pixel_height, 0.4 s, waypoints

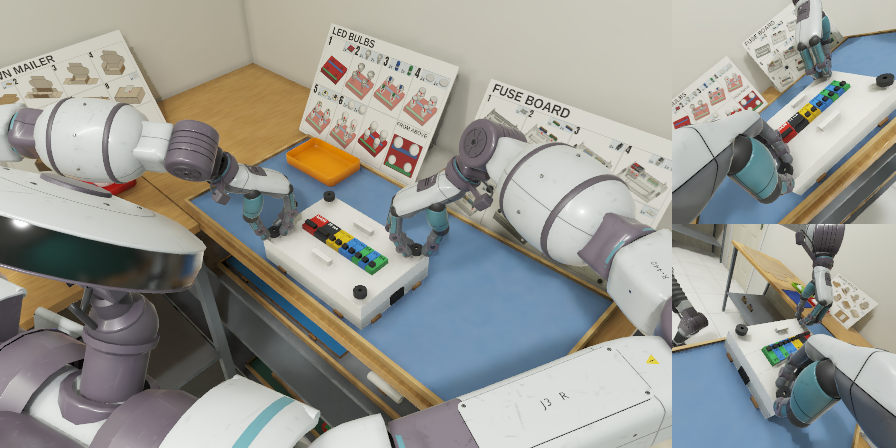R 113 730 779, 2 100 -1, -95 2 30, 15, tips 22 40 152, 33 75 154, 8 76 154. L -169 729 850, -2 100 2, -84 -1 -55, 15, tips 22 -39 153, 33 -75 155, 9 -74 154. Camera 824, -4 65 76, 100 6 0

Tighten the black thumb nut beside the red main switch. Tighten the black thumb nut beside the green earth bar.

R417245094502574502485t501513496i499494498m500493497 L272227095498563499486t501484496i498509497m500505498
